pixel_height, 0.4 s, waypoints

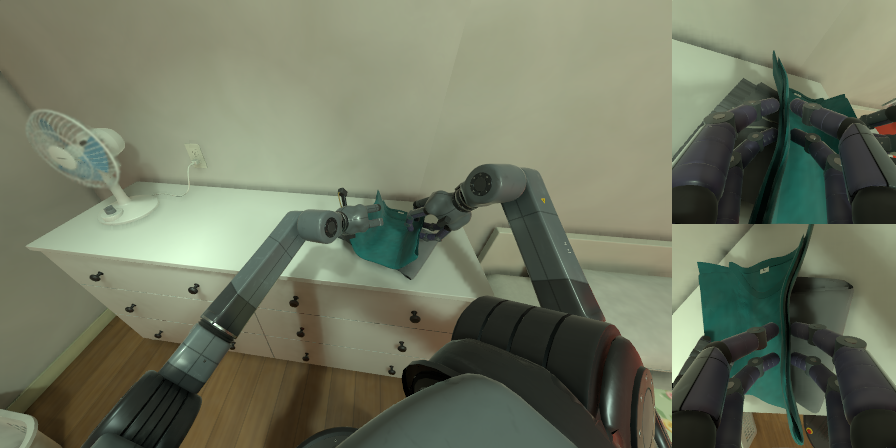R 259 449 542, -25 83 49, 79 47 -39, 12, tips 22 -15 175, 22 17 175, -22 16 175, -22 -16 175. L 115 452 599, 59 41 70, 79 -47 -39, 12, tips 22 16 175, 22 -15 176, -22 -15 176, -22 16 175. Camera 558, 0 63 78, 100 0 0

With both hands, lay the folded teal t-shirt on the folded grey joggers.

R417226106500499503488t500509496i500487495m500486494r500513494 L369215106498500498489t500491497i500514494m500514494r500487494
